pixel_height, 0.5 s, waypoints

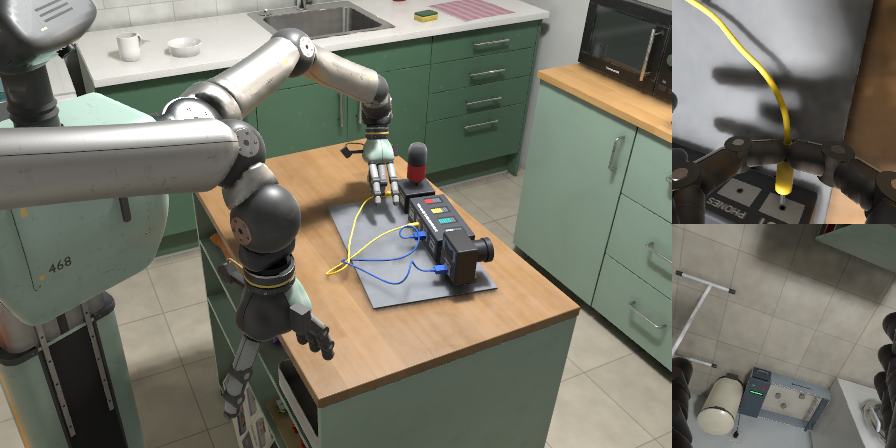R -79 620 614, 0 100 0, 65 0 76, 126, tips 0 -75 145, 23 74 147, 0 74 147, -23 74 147. L 103 861 1467, 2 92 -39, -22 38 90, 0, tips 0 11 129, 23 -78 145, 0 -6 131, -23 -78 145. Base. Camera 900, 0 54 84, 100 0 0

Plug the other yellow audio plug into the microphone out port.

R275371281500500500500 L378195039500500500501t500494496i500500500m500511493r500500500 B500500500
